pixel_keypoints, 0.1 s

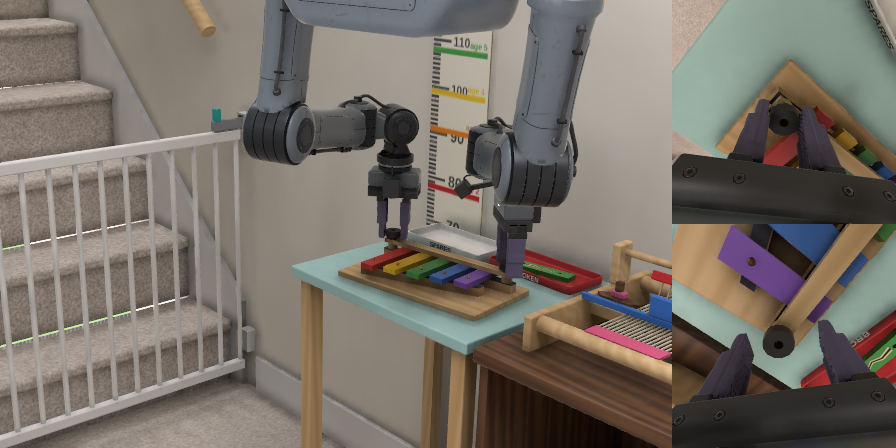R 304 69 1652, -1 95 31, -4 -31 95, 68. L 111 13 1817, -1 95 30, 98 7 -20, 31. Base. Camera 622, 1 -95 -30

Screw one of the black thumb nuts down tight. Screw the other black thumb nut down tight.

R675459500678574492665541507 L558419500578511498534506502 B500500500
